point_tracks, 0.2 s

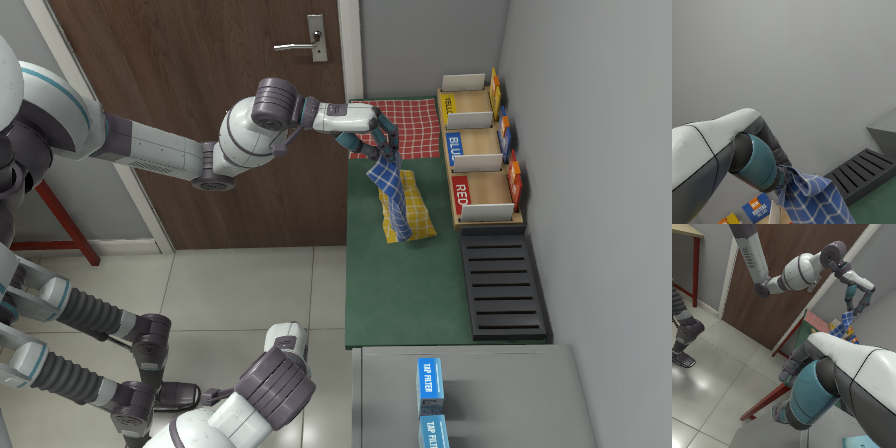R -79 264 996, 8 62 78, 4 -78 62, 36, tips 21 30 153, 30 86 154, 6 86 155. L 106 -144 1170, 66 52 54, -74 33 58, 0, tips 17 -45 154, 26 -61 154, 6 -60 154. Base. Camera 1125, -8 -62 -78
0: (279.4, 341.9, 0.903)
1: (288.9, 388.3, 0.979)
2: (291.6, 358.3, 1.014)
3: (0.021, 0.030, 0.153)
4: (0.030, 0.086, 0.154)
5: (0.006, 0.086, 0.155)
10: (348.8, 117.3, 1.105)
11: (382.3, 155.5, 1.176)
12: (390.0, 151.6, 1.164)
13: (0.017, -0.045, 0.154)
14: (0.026, -0.061, 0.154)
15: (0.006, -0.060, 0.154)
base: (0.000, 0.000, 0.000)

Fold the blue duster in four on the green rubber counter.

0: (279.2, 341.8, 0.903)
1: (288.8, 388.3, 0.979)
2: (291.6, 358.0, 1.014)
10: (334.3, 131.2, 1.095)
11: (370.8, 168.0, 1.163)
12: (378.2, 164.0, 1.151)
13: (0.024, -0.074, 0.143)
14: (0.029, -0.045, 0.147)
15: (0.007, -0.053, 0.150)
